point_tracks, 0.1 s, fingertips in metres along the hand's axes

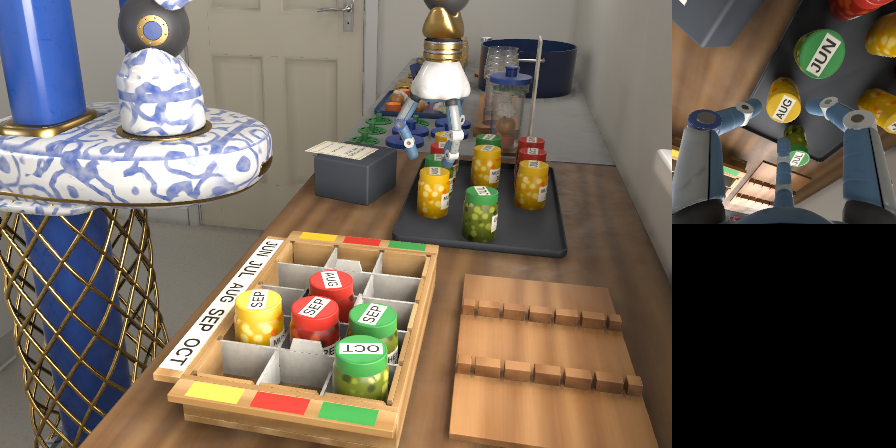R 164 -117 1084, 0 92 39, 98 8 -18, 58, tips 0 -37 147, 32 18 147, -32 18 147. Base. Camera 427, 0 -92 -39
0: (440.1, 77.1, 1.038)
1: (411.5, 149.8, 1.091)
2: (459.7, 152.6, 1.078)
3 thumb: (0.000, -0.037, 0.147)
4 index: (0.032, 0.018, 0.147)
5 middle: (-0.032, 0.018, 0.147)
base: (0.000, 0.000, 0.000)

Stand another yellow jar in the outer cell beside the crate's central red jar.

0: (440.1, 77.3, 1.038)
1: (411.5, 150.0, 1.091)
2: (459.8, 152.7, 1.078)
3 thumb: (0.000, -0.036, 0.147)
5 middle: (-0.033, 0.018, 0.147)
